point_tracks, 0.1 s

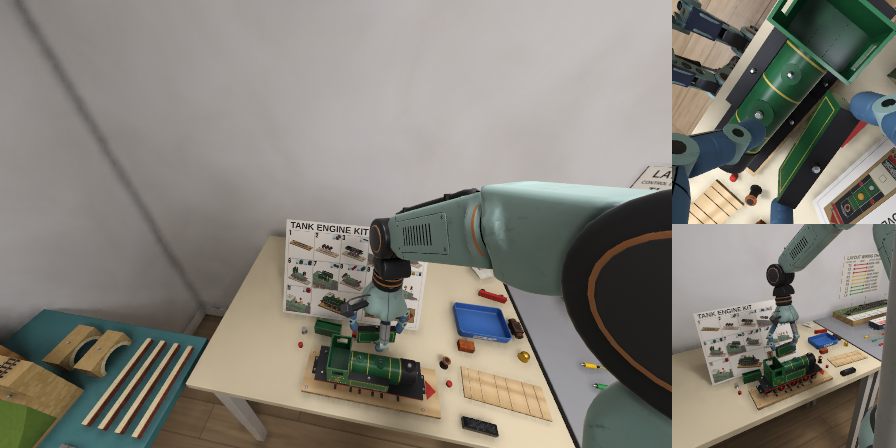R 94 251 548, -5 90 43, 4 -42 90, 76, tips 0 -23 147, 50 27 148, -51 27 147. Base. Camera 716, 0 -78 -63
0: (384.0, 293.4, 0.497)
1: (379.8, 355.0, 0.505)
2: (374.7, 318.6, 0.592)
3: (0.000, -0.023, 0.147)
4: (0.050, 0.027, 0.148)
5: (-0.051, 0.027, 0.147)
base: (0.000, 0.000, 0.000)

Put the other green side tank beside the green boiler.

0: (380.7, 300.2, 0.508)
1: (372.5, 357.1, 0.522)
2: (374.4, 327.4, 0.595)
4: (0.043, 0.026, 0.148)
5: (-0.044, 0.026, 0.148)
